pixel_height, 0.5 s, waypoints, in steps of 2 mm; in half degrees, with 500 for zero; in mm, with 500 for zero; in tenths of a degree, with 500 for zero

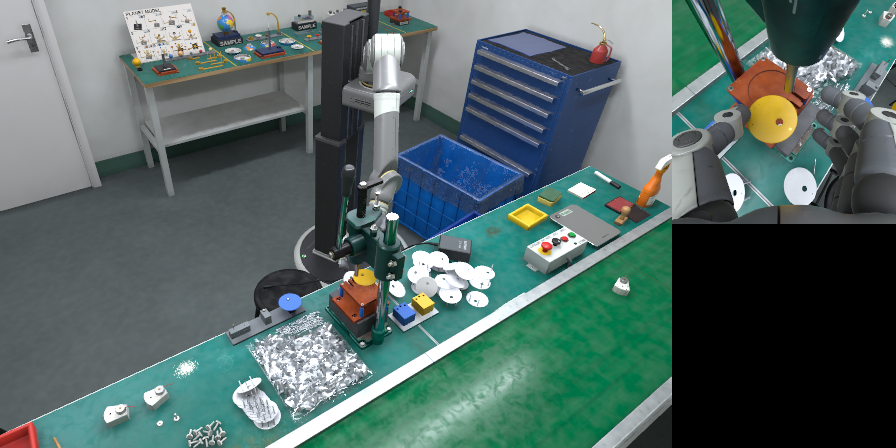R 107 1019 1092, -26 64 -73, -95 -2 32, 83, tips 0 -54 176, 30 52 178, 0 52 178, -30 52 178. Base. Camera 1937, 2 62 79, 100 -3 0

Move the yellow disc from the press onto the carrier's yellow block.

R364268459504495499501t500499500m500500500r500500500 B500500500
